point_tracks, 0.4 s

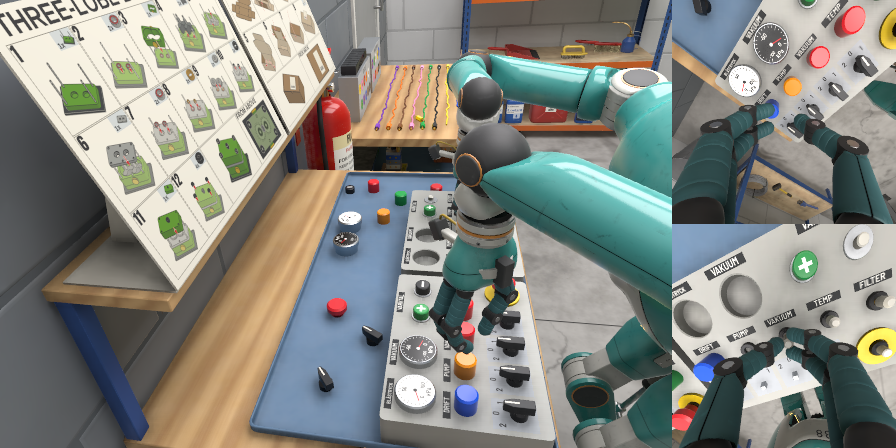R 253 -23 953, 2 82 57, 52 -49 70, 1, tips 0 -8 146, 12 11 147, -12 9 147. L 171 134 596, 8 84 54, 89 -30 34, 21, tips 0 20 145, 12 -18 147, -12 -19 147. Base. Camera 1435, -8 -84 -54
0: (469.8, 157.4, 0.885)
1: (459.6, 214.1, 0.946)
2: (463.1, 209.0, 0.961)
3: (0.000, -0.008, 0.146)
4: (0.012, 0.011, 0.147)
5: (-0.012, 0.009, 0.147)
10: (480.7, 252.5, 0.531)
11: (484.9, 323.7, 0.603)
12: (459.0, 336.2, 0.589)
13: (0.000, 0.020, 0.145)
14: (0.012, -0.018, 0.147)
15: (-0.012, -0.019, 0.147)
base: (0.000, 0.000, 0.000)

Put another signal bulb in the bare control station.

0: (469.9, 161.4, 0.885)
1: (459.6, 217.0, 0.948)
2: (463.0, 212.1, 0.961)
3: (0.000, -0.004, 0.144)
4: (0.012, 0.008, 0.145)
5: (-0.012, 0.006, 0.146)
10: (480.9, 252.3, 0.531)
11: (485.1, 323.6, 0.603)
12: (459.1, 336.0, 0.589)
13: (0.000, 0.019, 0.146)
14: (0.012, -0.019, 0.147)
15: (-0.012, -0.018, 0.147)
